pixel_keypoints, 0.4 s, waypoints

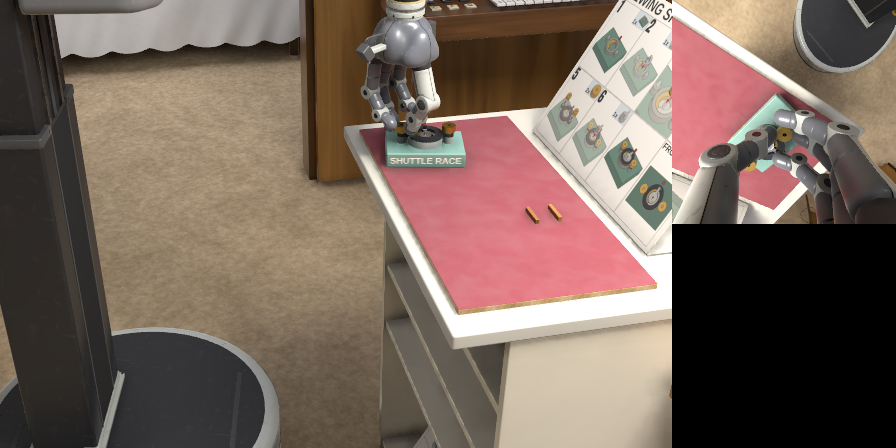R 110 -175 1541, 1 86 51, -66 -38 65, 18, tips 0 -21 177, 30 -4 167, 0 20 177, -30 -4 167. Base. Camera 717, -1 -86 -51

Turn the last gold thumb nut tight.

R567239500564346501564338498t500508496i500500501m500492497r500501500 B500500500
